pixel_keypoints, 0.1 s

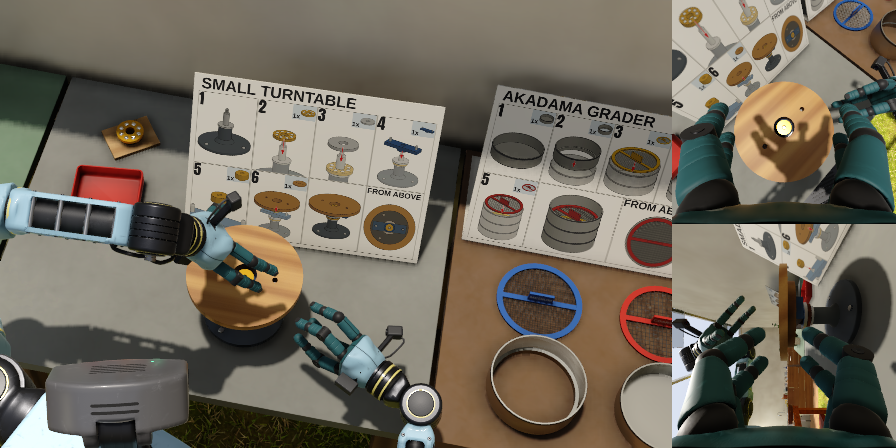R -42 162 1789, -79 -56 27, -8 53 85, 37, tips 19 -27 131, 19 27 131, -19 27 131, -19 -27 131. L -150 36 1737, 46 13 88, 57 72 -40, 112, tips 19 66 131, 19 -66 131, -19 -66 131, -19 66 131. Base. Camera 1717, 8 -53 -84

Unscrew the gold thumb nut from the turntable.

R530712501472633500470659502t500500500i500500500m500500500r500500500 L360519500 B500500500
